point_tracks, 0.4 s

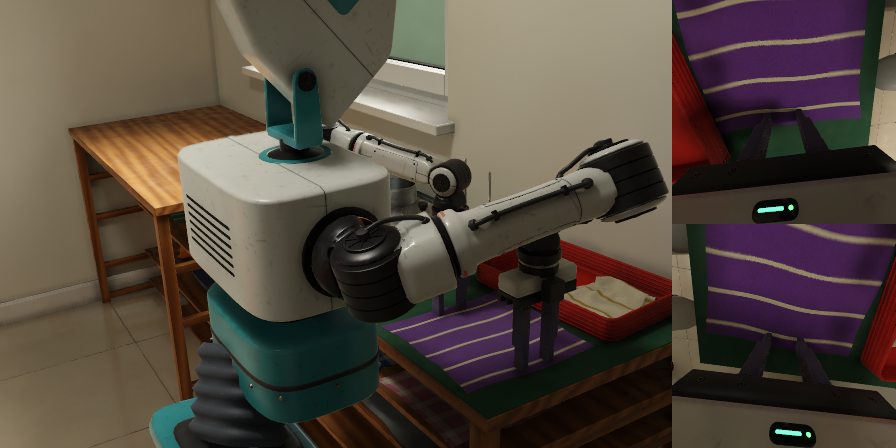R 334 226 1296, 5 93 36, 87 -21 44, 45. L 222 157 1495, 5 93 36, -87 21 -44, 45. Base. Camera 702, -5 -93 -35
0: (536.1, 293.0, 1.254)
1: (518.0, 362.6, 1.282)
2: (547.3, 351.4, 1.311)
10: (449.0, 246.8, 1.452)
11: (435.2, 307.9, 1.481)
12: (462.1, 299.3, 1.509)
base: (0.000, 0.000, 0.000)

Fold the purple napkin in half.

0: (535.8, 293.8, 1.254)
1: (517.9, 363.4, 1.283)
2: (547.1, 352.1, 1.312)
10: (448.8, 247.8, 1.453)
11: (435.1, 309.0, 1.481)
12: (462.0, 300.2, 1.510)
